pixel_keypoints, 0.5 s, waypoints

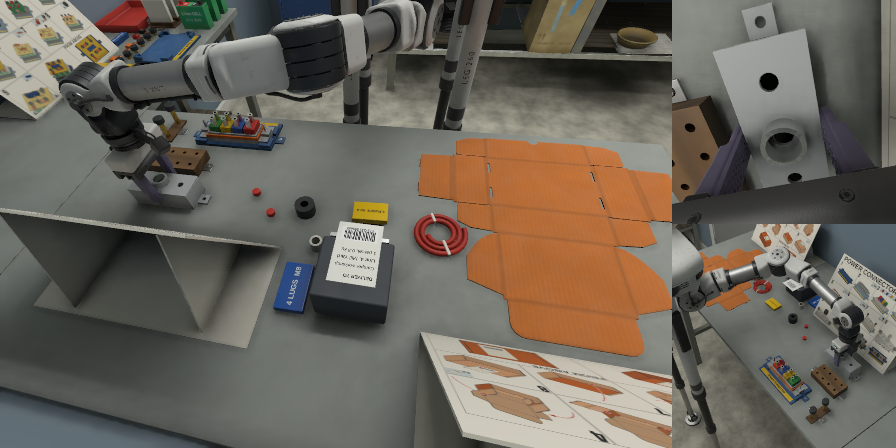R -372 -85 695, 8 58 81, -20 81 -56, 58. Base. Camera 524, -7 -59 -81

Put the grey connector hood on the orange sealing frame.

R275301393323367407305402410 B500500500
